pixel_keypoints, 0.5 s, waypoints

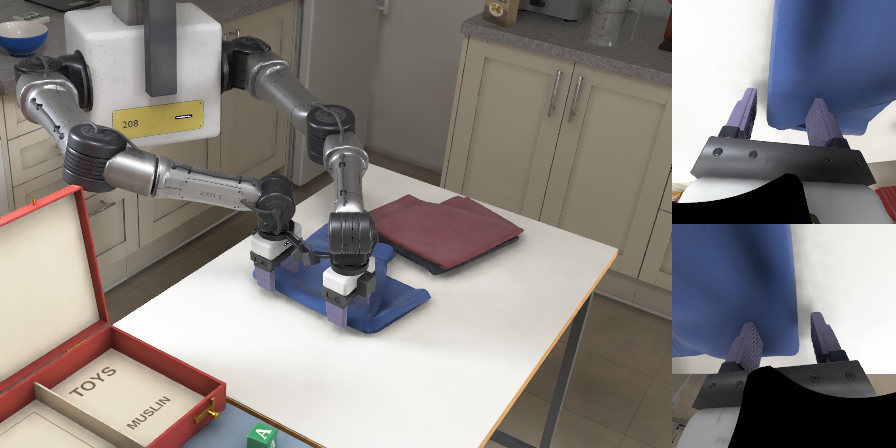R -113 96 1695, -1 81 58, -59 46 -66, 61. L 23 155 1617, -1 81 59, 59 -47 66, 62. Base. Camera 969, 8 -86 -50

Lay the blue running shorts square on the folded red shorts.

R439509508 L513559507 B500500500
